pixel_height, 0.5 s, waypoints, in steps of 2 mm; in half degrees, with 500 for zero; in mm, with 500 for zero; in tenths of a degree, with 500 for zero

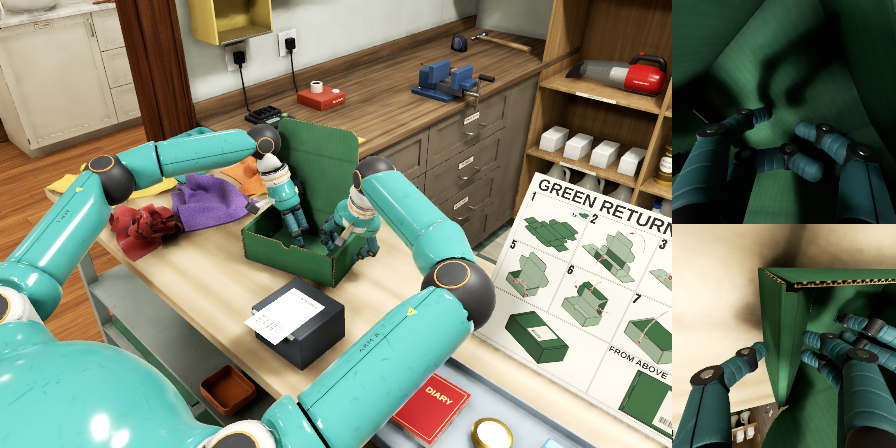R 7 646 889, -21 90 38, -86 -35 36, 37, tips 0 -27 146, 12 27 146, -12 26 146. L -91 678 966, 27 96 -11, -38 21 90, 3, tips 0 20 137, 12 -21 146, -12 22 97. Base. Camera 1555, -1 55 83, 100 2 0

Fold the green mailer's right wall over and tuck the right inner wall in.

R344254445486508474498t500500500i500498501m500500500 L300244432501500501504t500502503i500496503m500500500 B500500500
